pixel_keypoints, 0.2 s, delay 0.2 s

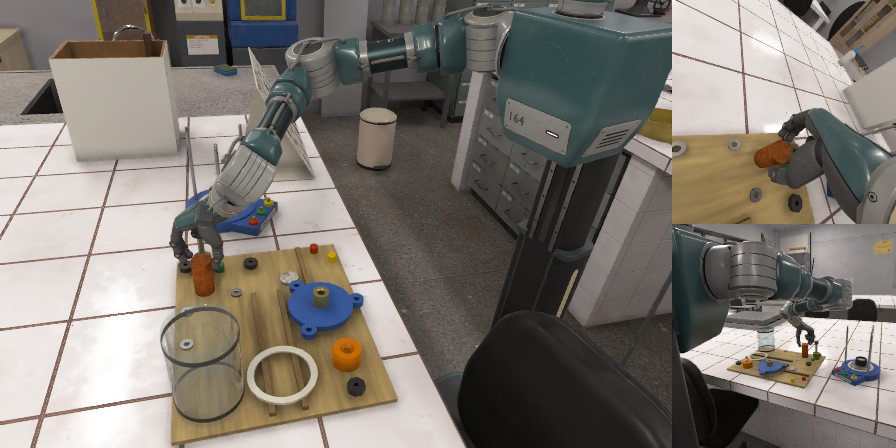R -252 65 890, -4 83 56, -93 -23 27, 49, tips 15 15 124, 24 79 126, 6 79 125, -10 40 66, -22 39 59. Base. Camera 644, 4 -83 -55

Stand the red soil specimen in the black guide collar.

R357474506379561506351549505t500503500i500497500m500497500r500499499l500500500
